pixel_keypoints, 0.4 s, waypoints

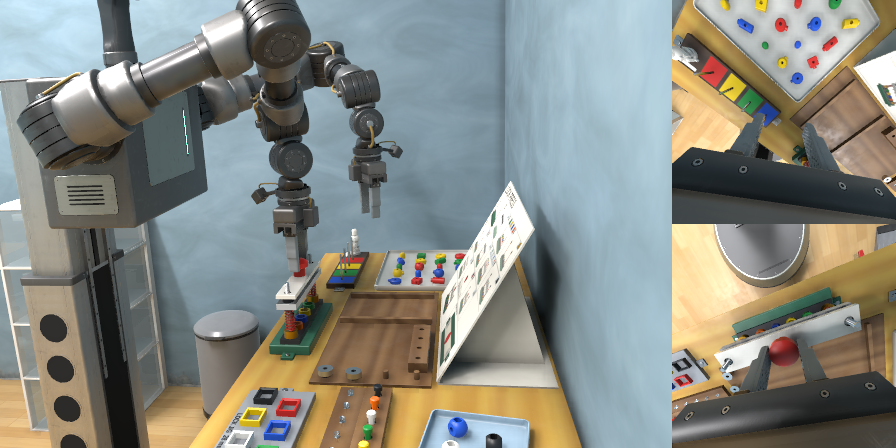R -75 77 1266, 6 97 23, 31 -24 92, 36. L 82 -32 1514, 6 97 23, 33 20 -92, 54. Base. Camera 502, -6 -97 -23

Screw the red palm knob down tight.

R457468500457557517467555483 L531404500 B500500500
